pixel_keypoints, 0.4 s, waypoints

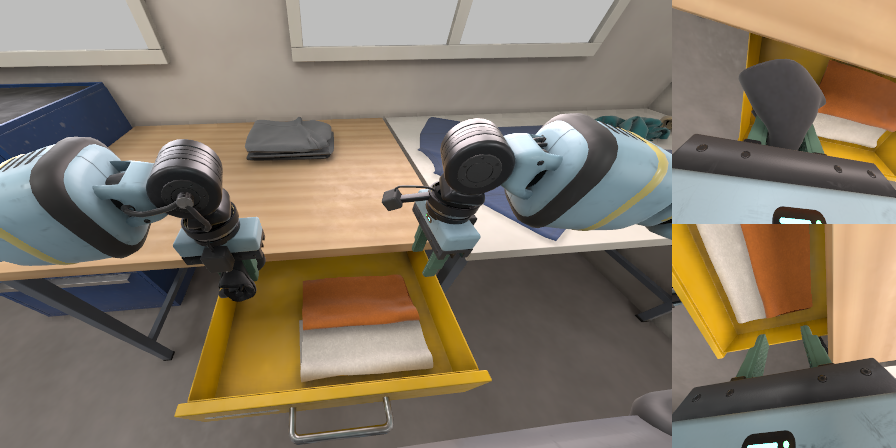R 166 64 422, -1 70 71, -11 -71 70, 46. L -172 93 410, 0 70 72, 99 -8 9, 32. Base. Head -6 46. Camera 1206, 0 -70 -72

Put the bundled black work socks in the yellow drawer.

R609478500 L391568539424618529399621532 E500499
